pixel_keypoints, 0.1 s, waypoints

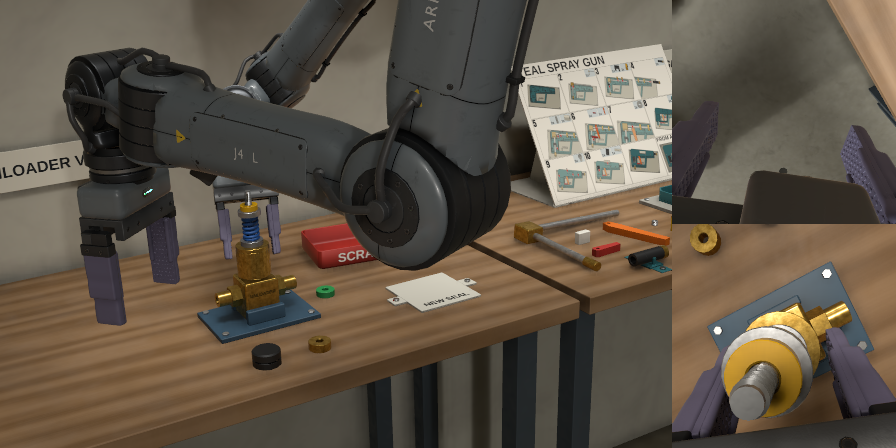R -126 37 1320, 12 99 -4, -98 11 -15, 61. L -201 68 902, 5 94 33, 34 -33 88, 94. Base. Camera 1421, -5 -94 -33

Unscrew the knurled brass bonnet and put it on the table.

R410416500442532497389538503 L289429500 B500500500
